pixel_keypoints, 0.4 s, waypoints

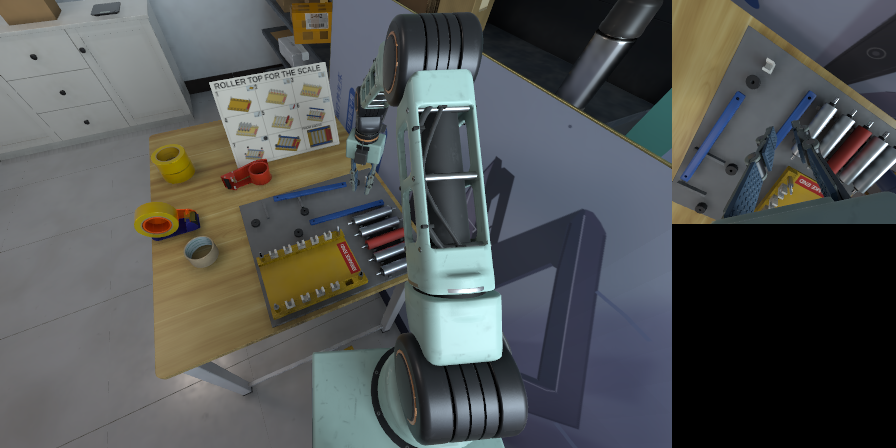R 80 -120 877, -1 61 80, 94 27 -20, 29. Camera 735, 0 -60 -80

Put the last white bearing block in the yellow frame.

R536369573529407574537420559
